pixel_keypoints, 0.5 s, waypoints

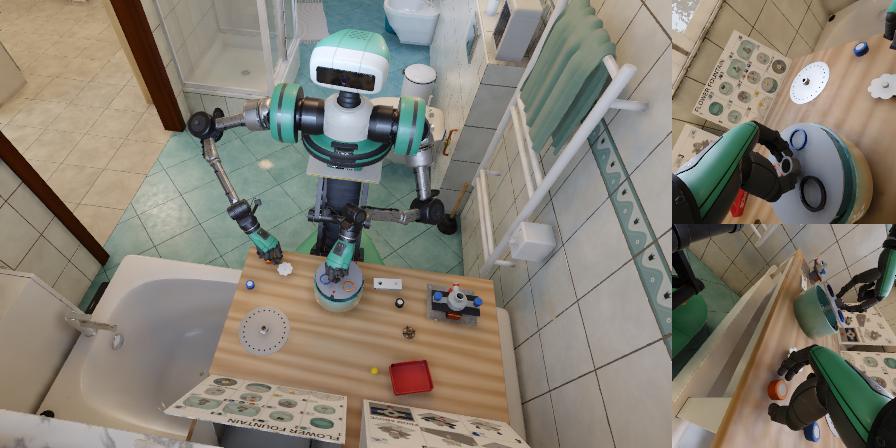R -251 125 1385, -13 78 61, 94 29 -17, 42, tips 15 19 125, 24 75 126, 7 76 126, -10 41 66, -21 40 59. L 10 163 1235, 15 69 71, 60 -63 49, 21, tips 15 -28 124, 24 -63 125, 6 -64 125, -10 -42 56, -22 -42 50. Base. Camera 1220, 3 -59 -81

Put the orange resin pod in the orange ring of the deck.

Rt500500500l499500500 L496541513504572509499580515t502480494i498510497m500510496r500501501l500500500
